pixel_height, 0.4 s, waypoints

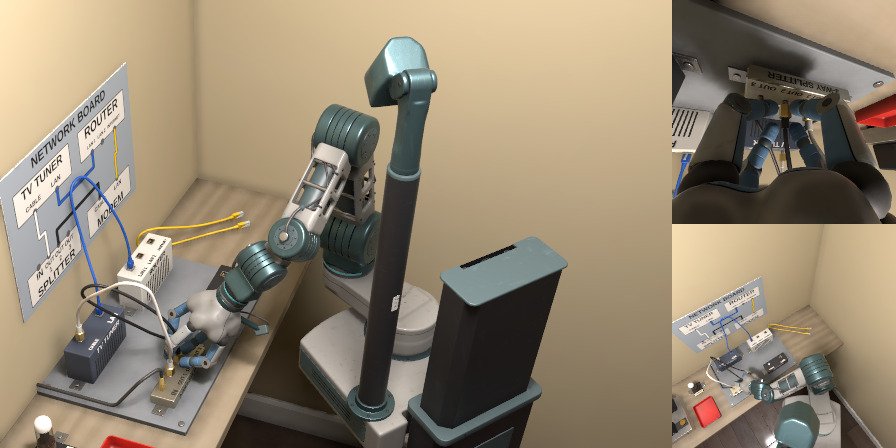R -210 1244 1205, -59 81 -4, -52 -41 -75, 28, tips 0 -23 157, 24 0 158, 0 24 157, -24 0 158. Base. Camera 1312, 4 61 79, 100 -7 0

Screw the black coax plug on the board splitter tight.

R178349066500414499504t500500500i500500500m500504501r500500500 B500500500
